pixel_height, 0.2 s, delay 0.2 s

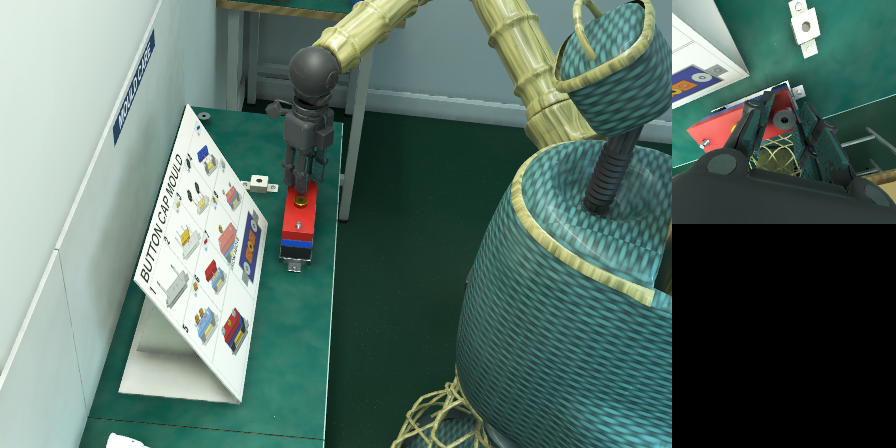R 41 999 1224, 0 100 0, 65 0 76, 36. Camera 1099, 7 67 74, 99 -10 0

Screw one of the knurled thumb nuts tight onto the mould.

R303175100500490500479
